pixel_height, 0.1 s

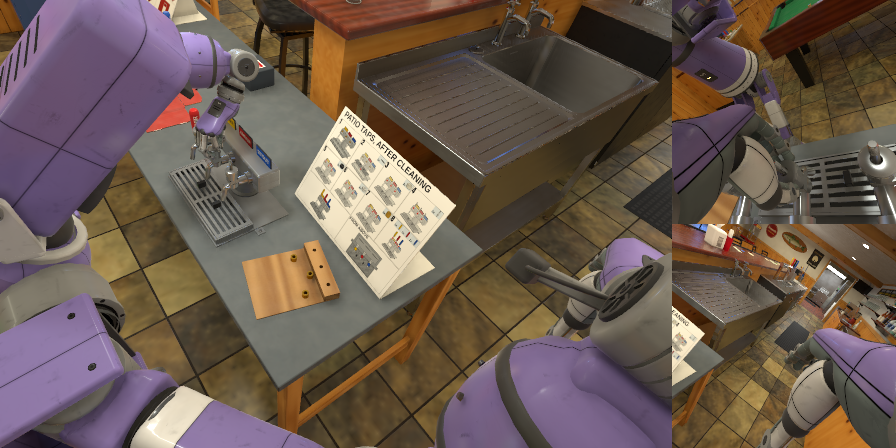R 283 336 209, 12 97 19, 68 -22 70, 96, tips 15 -12 123, 21 106 124, 4 106 125, -12 107 122. L -248 677 832, -3 100 1, 51 1 86, 23, tips 14 -25 124, 24 -63 125, 5 -63 125, -10 -43 56. Base. Camera 857, 8 75 66, 99 -10 0

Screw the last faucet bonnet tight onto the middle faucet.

R576305521500500500500 L212147181501552501485t501476493i498511496m500512495r500500500 B500500500
